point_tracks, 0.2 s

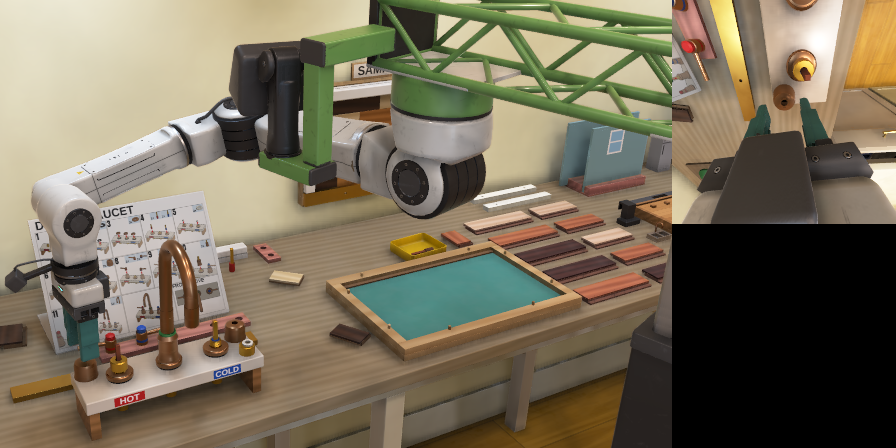R -402 191 1353, -4 91 41, 60 35 -72, 44. Base. Camera 1670, 3 -91 -41
0: (75.2, 276.1, 1.304)
1: (74.3, 334.1, 1.376)
2: (89.7, 352.3, 1.330)
base: (0.000, 0.000, 0.000)

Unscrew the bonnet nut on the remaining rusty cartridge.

0: (75.0, 267.5, 1.297)
1: (77.3, 325.5, 1.372)
2: (86.4, 345.2, 1.321)
